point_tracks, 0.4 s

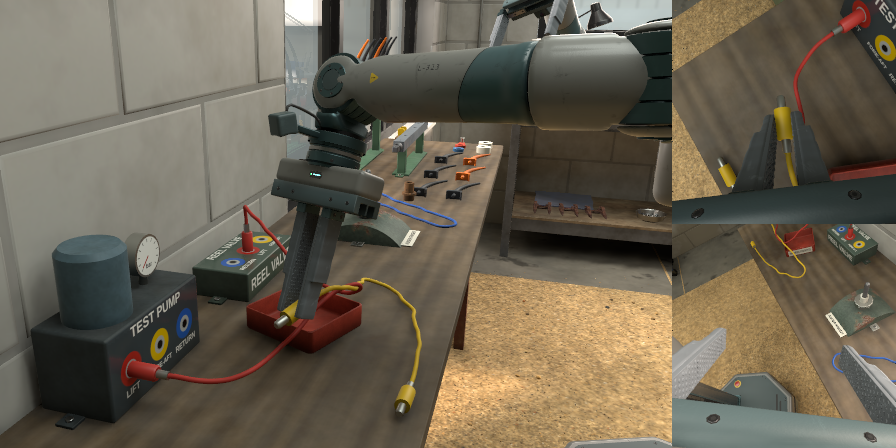R 386 -377 1320, -35 85 -40, -65 9 76, 128. L -45 95 736, -24 97 -1, -76 -19 62, 17. Camera 438, 1 -95 -31
0: (532.1, 2.5, 1.369)
1: (551.4, 31.5, 1.264)
2: (489.9, 53.5, 1.376)
10: (321.3, 204.4, 0.736)
11: (285.1, 300.1, 0.747)
12: (308.0, 308.6, 0.724)

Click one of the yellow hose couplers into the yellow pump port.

0: (532.1, 2.6, 1.369)
1: (551.3, 31.6, 1.265)
2: (489.8, 53.5, 1.377)
10: (296.7, 216.4, 0.730)
11: (257.2, 308.4, 0.749)
12: (263.9, 314.9, 0.732)
